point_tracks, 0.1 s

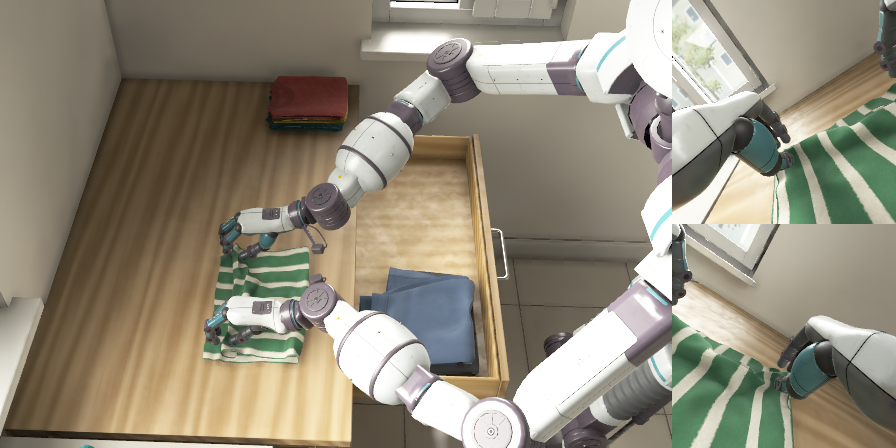R -230 64 1919, -51 58 63, -86 -36 -36, 17, tips 21 40 153, 30 76 155, 6 77 155. L -234 239 1761, -51 58 64, 86 36 36, 18, tips 21 -39 153, 30 -77 154, 6 -78 155. Base. Camera 1618, 1 -67 -74
0: (259.6, 220.4, 1.843)
1: (243.4, 253.2, 1.926)
2: (229.2, 247.7, 1.913)
3: (0.021, 0.040, 0.153)
4: (0.030, 0.076, 0.155)
5: (0.006, 0.077, 0.155)
10: (250.5, 305.8, 1.685)
11: (233.7, 337.5, 1.768)
12: (217.5, 332.0, 1.754)
13: (0.021, -0.039, 0.153)
14: (0.030, -0.077, 0.154)
15: (0.006, -0.078, 0.155)
base: (0.000, 0.000, 0.000)

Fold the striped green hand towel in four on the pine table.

0: (258.9, 216.4, 1.834)
1: (246.6, 251.0, 1.920)
2: (226.4, 243.5, 1.902)
3: (0.021, 0.031, 0.153)
4: (0.030, 0.085, 0.155)
5: (0.006, 0.085, 0.155)
10: (249.7, 301.8, 1.675)
11: (237.4, 335.2, 1.762)
12: (214.4, 327.8, 1.743)
13: (0.021, -0.030, 0.153)
14: (0.030, -0.085, 0.154)
15: (0.006, -0.086, 0.155)
